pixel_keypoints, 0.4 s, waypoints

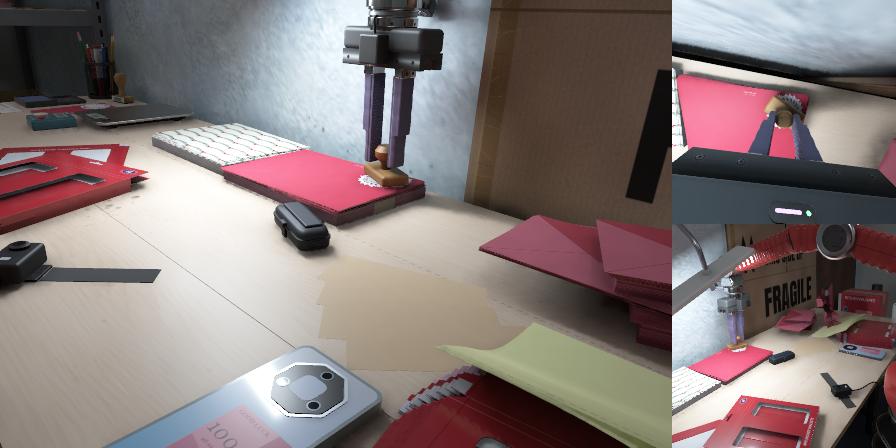R 67 -95 721, -3 93 37, 71 28 -65, 30. Camera 239, 3 -93 -38

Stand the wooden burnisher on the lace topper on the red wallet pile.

R553262498527389510568404488
